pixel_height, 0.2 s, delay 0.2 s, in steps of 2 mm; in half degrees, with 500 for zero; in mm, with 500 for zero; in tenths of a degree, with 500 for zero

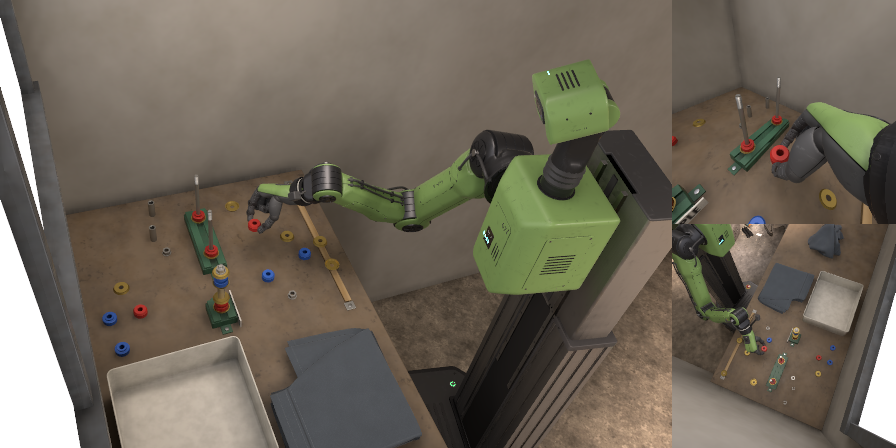R -56 1184 1089, -38 88 -28, -64 -3 77, 15, tips 15 26 124, 15 67 125, 6 45 62, -10 43 56. Base. Camera 2109, 8 73 68, 99 -11 0

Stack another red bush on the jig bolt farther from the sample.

R226189492500514502485t501510498i502490497m500500501r500500500 B500500500
